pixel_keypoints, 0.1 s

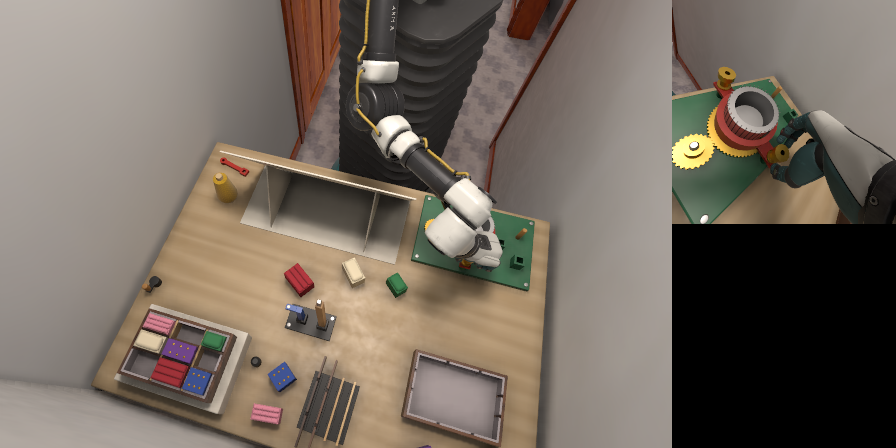R 311 76 929, 0 44 90, 99 -14 7, 32, tips 15 23 125, 24 70 125, 7 70 126, -10 40 66, -21 39 59. Base. Camera 953, -1 -44 -90

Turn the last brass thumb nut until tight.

R649514499624552497641541502t500500500i500500500m501500500r500500500l500500500 B500500500
